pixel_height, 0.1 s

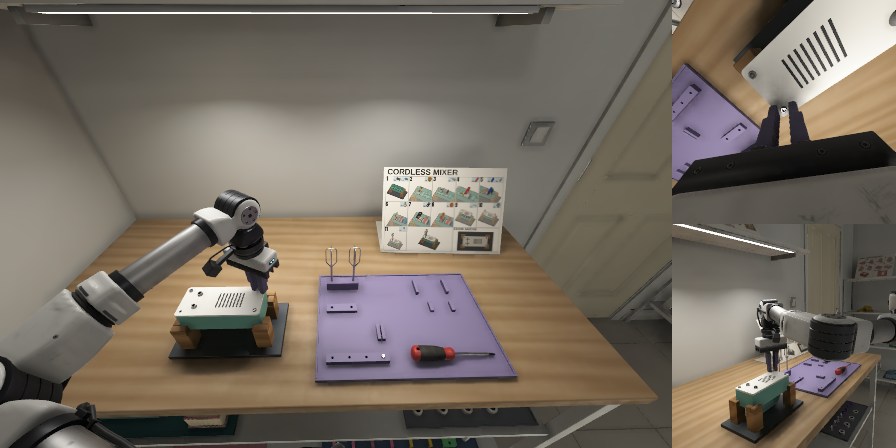R -187 492 406, 0 100 0, -91 0 41, 14. Base. Camera 632, 0 60 80, 100 0 0

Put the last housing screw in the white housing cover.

R258283146500500500508 B500500500
